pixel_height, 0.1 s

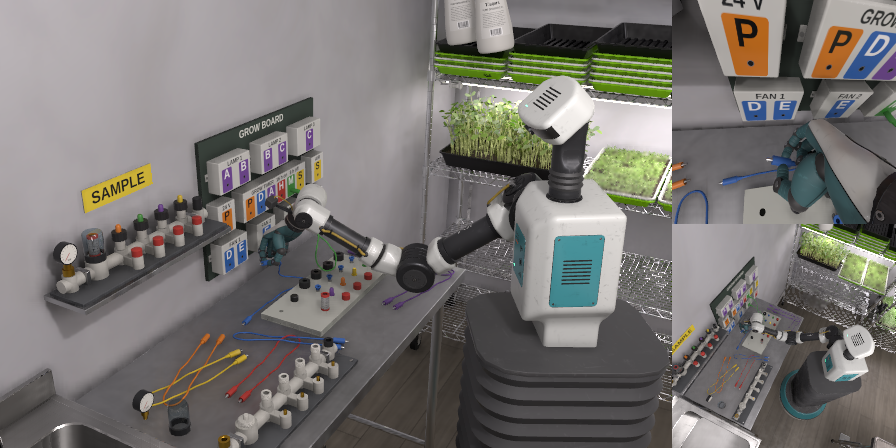R -180 859 1673, -25 89 -37, -55 18 81, 1, tips 17 34 106, 19 56 107, 6 45 62, -10 43 56, -22 41 51. Base. Camera 975, 0 40 92, 100 0 0

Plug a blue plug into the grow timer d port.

R270255138503529496499t504525483i505479484m500500500r500500500l500500500 B500500500
